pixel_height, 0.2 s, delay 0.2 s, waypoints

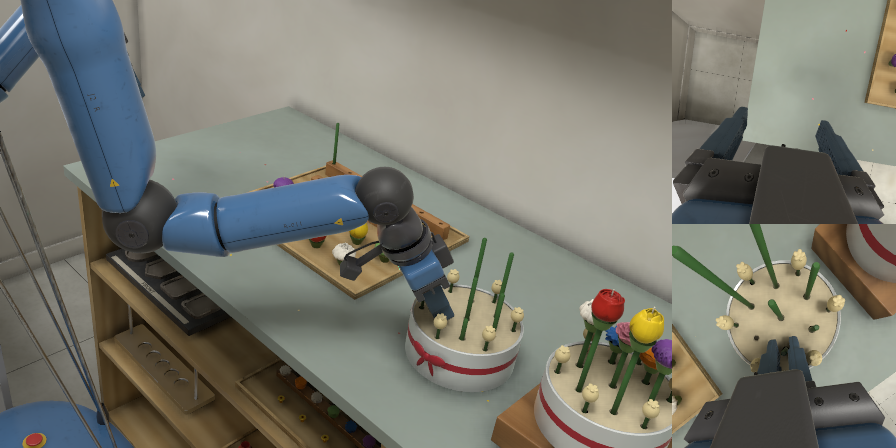R 206 644 850, 48 87 12, 24 0 -97, 16. L -377 545 1374, 27 91 31, 69 4 -72, 94. Base. Camera 739, 4 52 86, 100 -8 0

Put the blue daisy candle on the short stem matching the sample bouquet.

R439289125499499500500 L121084194499500500500 B500500500
